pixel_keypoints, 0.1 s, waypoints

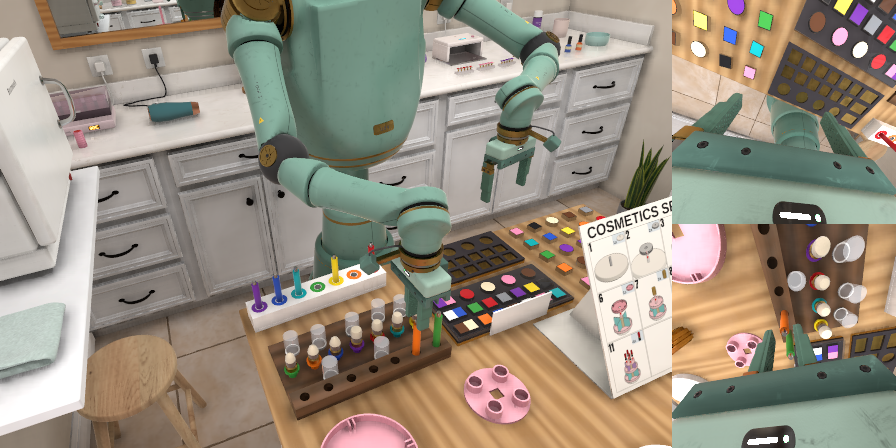R 141 160 810, 6 83 55, -40 -49 78, 26. L 383 -82 1063, 5 83 56, -83 35 -44, 110. Base. Camera 713, -6 -83 -55

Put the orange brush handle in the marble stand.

R581570517586662516573637516 L674372500646459500684432499 B500500500
